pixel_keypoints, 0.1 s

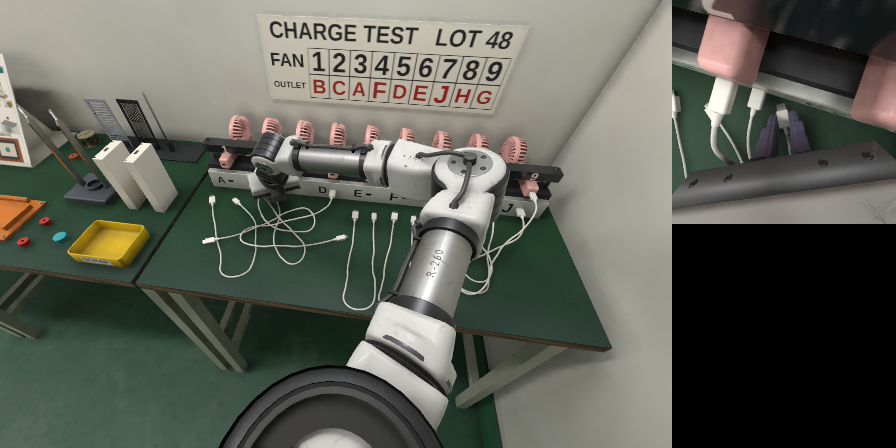R -161 -72 793, -16 29 94, 93 -27 24, 15. Base. Camera 1345, 0 -66 -75

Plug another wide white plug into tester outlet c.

R436423482435455488442452483 B500500500
